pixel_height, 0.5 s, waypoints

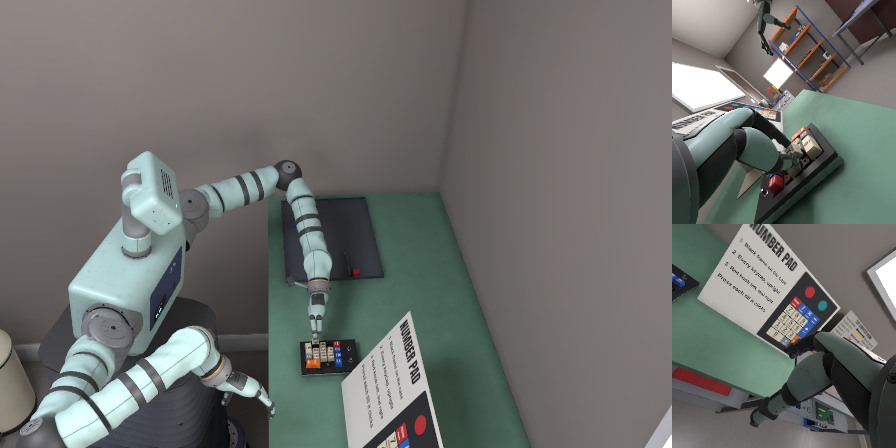R -150 1107 750, 0 100 0, 98 0 -21, 81, tips 13 -10 103, 18 89 104, 3 90 105. L -18 1276 1081, 2 89 -45, -6 45 89, 4, tips 13 -28 105, 13 -51 106, 6 -38 52. Camera 1331, 2 63 77, 100 -3 0

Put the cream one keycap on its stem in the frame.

R247405224500500500500t500500500i500500500 L315337054499498499496t501491497i501509497m500500500
